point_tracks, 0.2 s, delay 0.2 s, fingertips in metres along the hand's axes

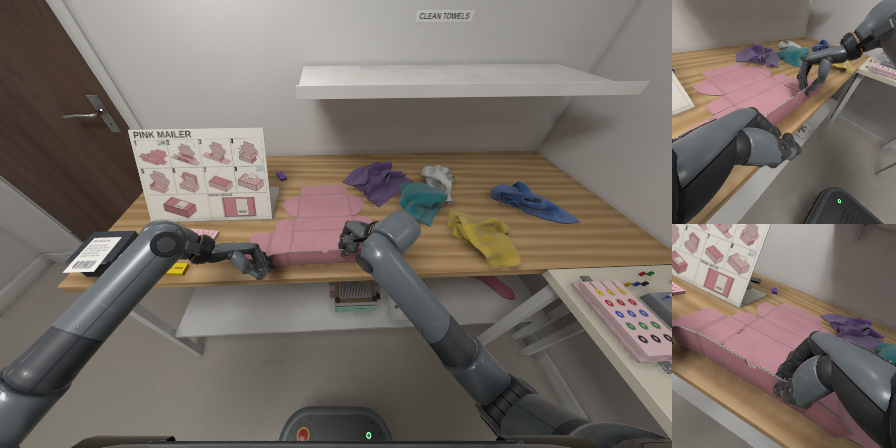R 23 74 632, -34 69 64, -15 -71 69, 0, tips 17 38 123, 24 52 124, 6 51 124, -13 50 120. L -183 136 552, 49 84 23, -51 49 -71, 0, tips 39 -61 103, 25 -44 65, 6 -40 65, -18 -107 121. Base. Head 0 46. Camera 563, 0 -70 -72
0: (360.9, 219.6, 0.555)
1: (343.9, 252.1, 0.625)
2: (342.6, 246.5, 0.638)
3 thumb: (0.017, 0.038, 0.123)
4 index: (0.024, 0.052, 0.124)
5 middle: (0.006, 0.051, 0.124)
6 ring: (-0.013, 0.050, 0.120)
10: (231.7, 238.0, 0.524)
11: (257.7, 281.0, 0.545)
12: (263.7, 275.6, 0.559)
13 thumb: (0.039, -0.061, 0.103)
14 index: (0.025, -0.044, 0.065)
15 middle: (0.006, -0.040, 0.065)
16 ring: (-0.018, -0.107, 0.121)
base: (0.000, 0.000, 0.000)
head: (0.000, 0.800)

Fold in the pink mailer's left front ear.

0: (360.6, 220.7, 0.559)
1: (343.9, 253.1, 0.628)
2: (342.7, 247.6, 0.642)
3 thumb: (0.020, 0.061, 0.112)
4 index: (0.023, 0.039, 0.119)
5 middle: (0.006, 0.043, 0.121)
6 ring: (-0.013, 0.048, 0.119)
10: (233.0, 231.2, 0.541)
11: (265.4, 267.4, 0.574)
12: (269.2, 262.0, 0.589)
13 thumb: (0.038, -0.065, 0.101)
14 index: (0.025, -0.042, 0.065)
head: (-0.002, 0.801)
